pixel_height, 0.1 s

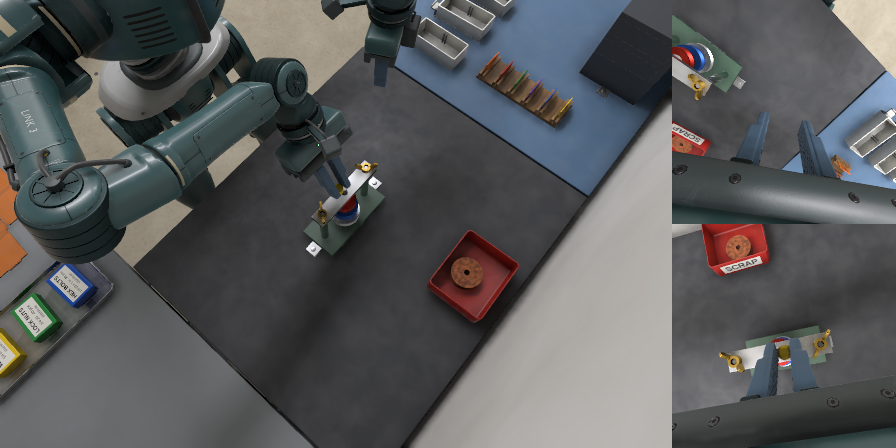R -10 704 333, 36 87 -33, -66 -1 -75, 15. L 68 651 522, 0 100 -1, 27 1 96, 34. Base. Camera 864, -2 94 35, 100 2 0

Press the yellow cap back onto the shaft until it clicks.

R342180155500500499493 L385057213501500500500 B500500500
